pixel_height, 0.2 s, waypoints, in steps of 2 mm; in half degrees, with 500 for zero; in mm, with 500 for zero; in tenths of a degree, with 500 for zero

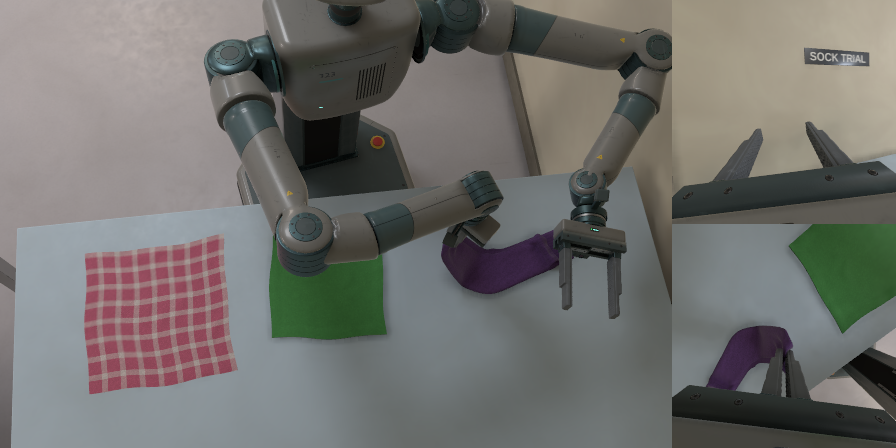R 308 1500 514, 0 100 0, -74 0 67, 7. L 519 1315 319, -15 -14 -98, -98 -8 16, 80. Base. Camera 2430, 3 94 34, 100 -3 0

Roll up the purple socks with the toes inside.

R454262480500498500501 L575298561478499437500 B500500500
